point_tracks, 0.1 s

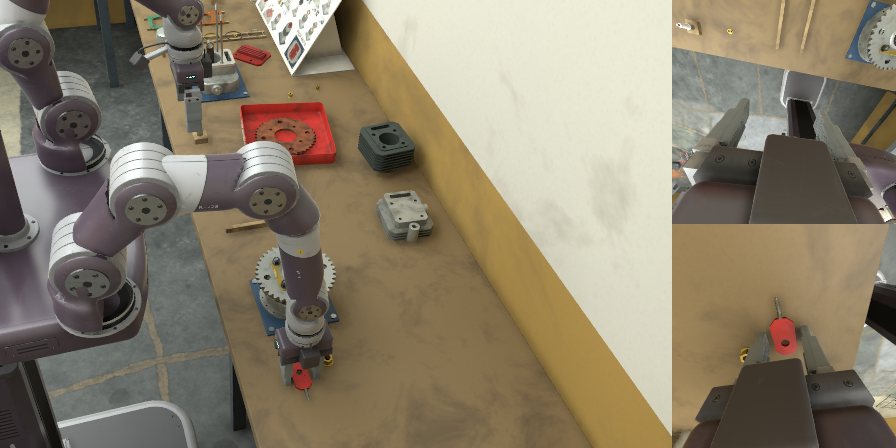R -66 279 1418, -9 71 70, -94 17 -29, 46. L -288 -224 1483, -8 71 70, 32 68 -66, 94. Base. Camera 1199, 9 -72 -69
0: (303.5, 332.9, 1.334)
1: (316.5, 367.9, 1.428)
2: (282.9, 376.1, 1.408)
10: (184.5, 55.8, 1.400)
11: (193.7, 126.2, 1.446)
12: (182.8, 92.3, 1.521)
base: (0.000, 0.000, 0.000)

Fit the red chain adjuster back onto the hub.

0: (303.7, 333.2, 1.334)
1: (306.7, 370.6, 1.421)
2: (293.3, 373.9, 1.414)
10: (184.6, 55.8, 1.400)
11: (193.8, 126.1, 1.446)
12: (182.8, 92.3, 1.521)
